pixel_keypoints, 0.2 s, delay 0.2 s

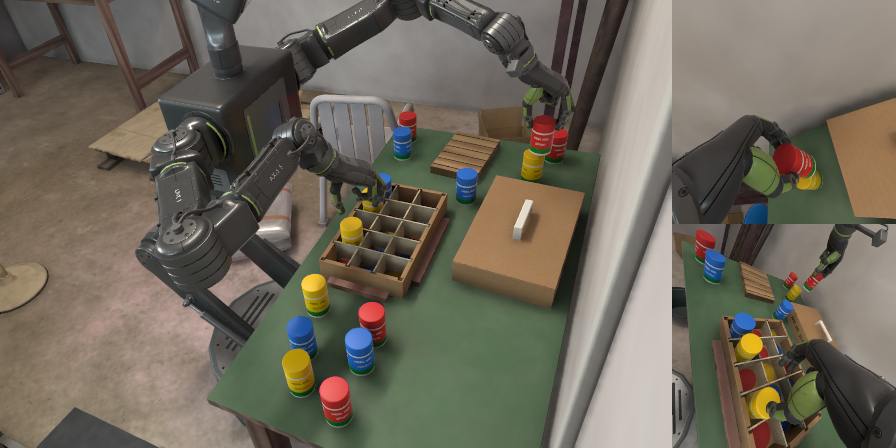R 45 -42 1124, 12 76 64, 94 -29 17, 56, tips 15 11 125, 24 82 126, 6 82 126, -10 40 66, -21 39 59. L 455 -221 1183, 11 75 65, -98 -2 19, 40, tips 14 -19 124, 24 -74 125, 6 -74 125, -10 -41 57, -22 -41 51. Base. Camera 821, -10 -76 -65

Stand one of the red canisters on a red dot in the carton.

R496439435483521439522504440t500500500i500501500m500500500r500500500l500500500 L676292474659368478680371474t502483496i499510498m501508498r499499499l500499499 B500500500
